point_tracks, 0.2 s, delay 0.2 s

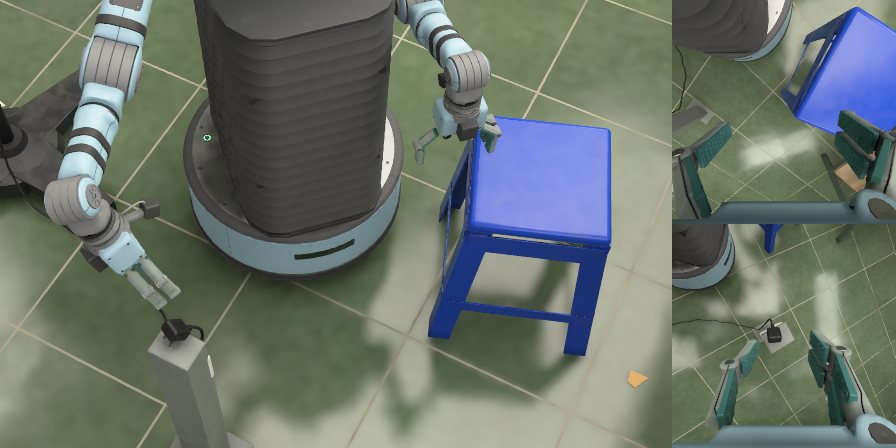R -285 87 1618, 35 52 78, 53 58 -62, 64. L 215 -132 1907, -1 52 86, 95 -25 16, 120. Camera 2172, 1 -52 -86
0: (112.7, 239.6, 1.524)
1: (141.1, 262.4, 1.644)
2: (163.8, 295.2, 1.592)
10: (459.1, 111.5, 1.805)
11: (487.5, 142.2, 1.919)
12: (416.1, 160.6, 1.896)

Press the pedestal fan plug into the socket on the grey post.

0: (117.7, 254.0, 1.560)
1: (145.1, 275.2, 1.680)
2: (167.5, 307.7, 1.628)
10: (456.6, 125.6, 1.841)
11: (484.5, 154.9, 1.955)
12: (414.5, 173.1, 1.933)
